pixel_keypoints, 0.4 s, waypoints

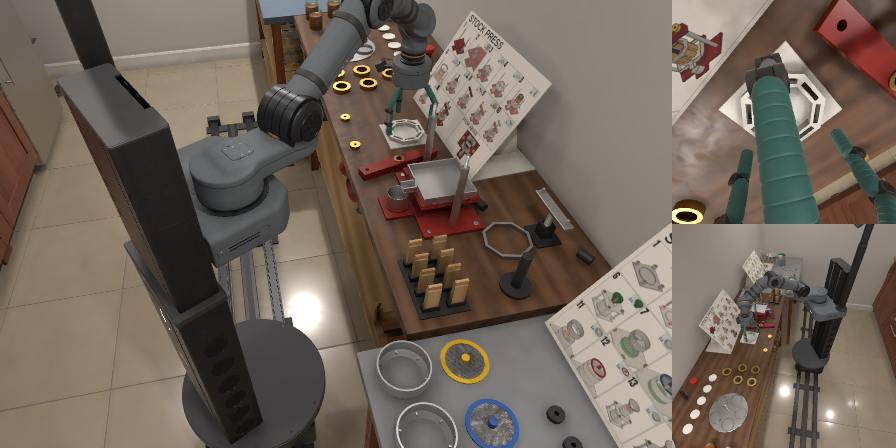R 200 -287 1402, 1 70 72, 21 70 -68, 120. Base. Camera 1648, -1 -69 -72

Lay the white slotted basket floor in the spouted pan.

R572307512561341511575382512 B500500500
